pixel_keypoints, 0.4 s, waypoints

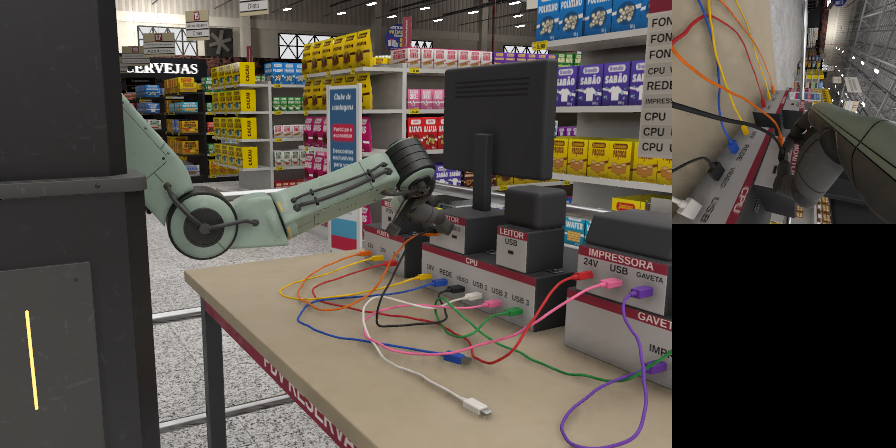R 203 11 1227, 67 53 52, -47 -24 85, 6, tips 19 37 129, 24 72 131, 8 54 75, -13 52 67. Base. Camera 382, -1 -98 -18

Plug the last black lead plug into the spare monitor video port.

R572464508608521509602517505t501511496i502488493m500500500r500500500 B499500500
